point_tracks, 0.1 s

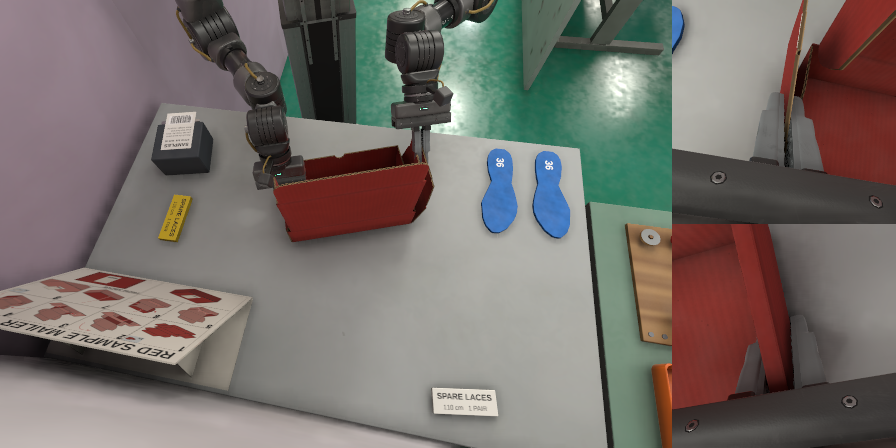R -114 -43 871, 12 76 64, -99 15 1, 13. L 183 -139 773, 12 91 41, -99 14 -2, 3. Base. Camera 798, -6 -40 -92
0: (276.7, 162.3, 0.794)
1: (294.5, 204.3, 0.871)
2: (281.1, 206.3, 0.871)
10: (419.1, 99.5, 0.724)
11: (415.1, 158.8, 0.773)
12: (425.7, 157.4, 0.773)
base: (0.000, 0.000, 0.000)

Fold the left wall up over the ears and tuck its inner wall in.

0: (278.2, 166.0, 0.813)
1: (295.0, 208.1, 0.886)
2: (281.8, 210.0, 0.886)
10: (411.1, 100.0, 0.725)
11: (407.2, 159.5, 0.771)
12: (416.5, 158.5, 0.771)
